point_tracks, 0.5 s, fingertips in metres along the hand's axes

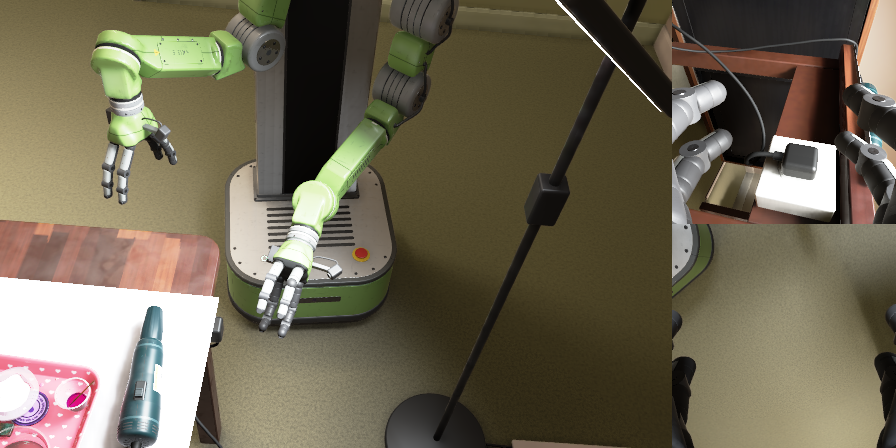R -383 -97 1369, -2 77 64, -48 56 -68, 126, tips 18 -74 147, 18 74 147, -18 74 147, -18 -74 147. L -112 167 1233, -29 84 -47, 5 -47 -88, 75, tips 18 45 147, 18 -45 147, -18 -45 146, -18 46 147. Camera 1712, 7 -64 -77
0: (129.7, 121.2, 1.292)
1: (164.3, 155.5, 1.418)
2: (114.4, 193.4, 1.319)
3 thumb: (0.018, -0.074, 0.147)
4 index: (0.018, 0.074, 0.147)
5 middle: (-0.018, 0.074, 0.147)
6 ring: (-0.018, -0.074, 0.147)
10: (293.4, 259.3, 1.289)
11: (271.0, 307.8, 1.191)
12: (272.5, 326.7, 1.274)
13 thumb: (0.018, 0.045, 0.147)
14 index: (0.018, -0.045, 0.147)
15 middle: (-0.018, -0.045, 0.146)
16 ring: (-0.018, 0.046, 0.147)

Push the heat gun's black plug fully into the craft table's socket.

done
